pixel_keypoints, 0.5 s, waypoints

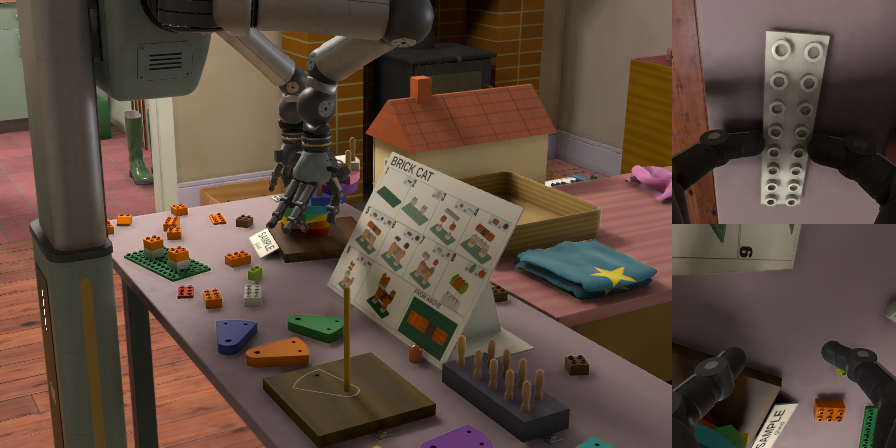R -37 -8 1969, 0 95 31, -74 21 -64, 53, tips 0 -36 145, 23 100 132, 0 34 146, -23 100 132. L -108 -72 2558, 1 95 30, 49 26 -83, 26, tips 0 24 128, 23 -95 135, 0 -20 130, -23 -94 136. Base. Camera 757, -1 -95 -32

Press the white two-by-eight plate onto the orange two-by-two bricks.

R480407500495487501466498499t500500500i500503497m500500500r500503497 L455366486459436488453432483t500497500i500508505m500504499r500504503 B500500500
